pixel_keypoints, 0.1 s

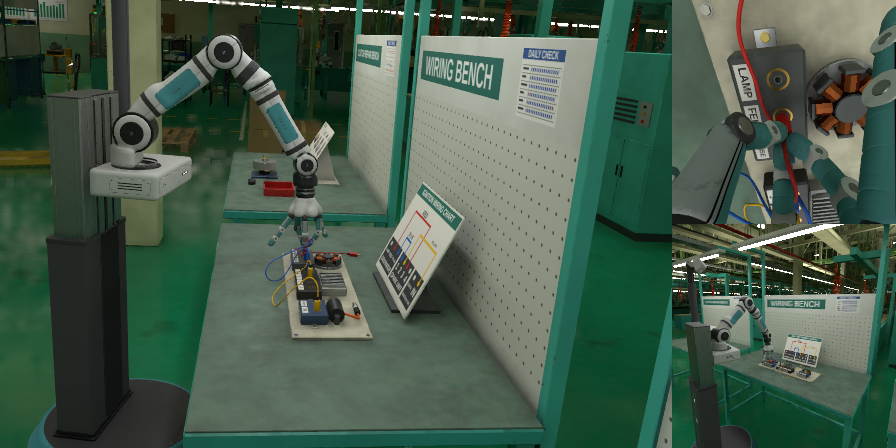R -97 60 2086, -1 98 22, 60 18 -78, 2, tips 0 -9 144, 104 -33 137, 6 7 144, -6 7 144, -105 -34 136. Base. Camera 1531, 6 -96 -27

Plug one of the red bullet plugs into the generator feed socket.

R468477502467532500469533504t500508495i497500502m495494496r505495497l504501502 B500500500
